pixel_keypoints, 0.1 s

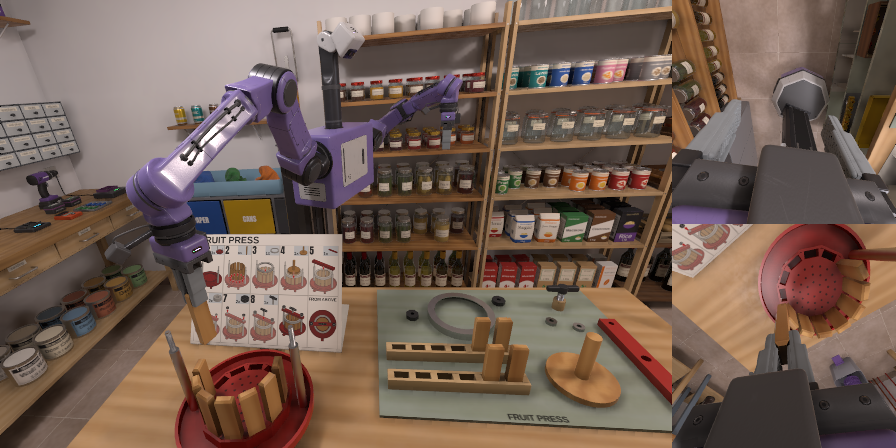R -260 132 583, 7 91 40, 86 15 -49, 13. L 441 -321 1265, 7 91 40, -29 40 -87, 94. Base. Camera 625, -7 -91 -40

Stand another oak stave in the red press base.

R343524505357607499363611510 L610332500 B500500500
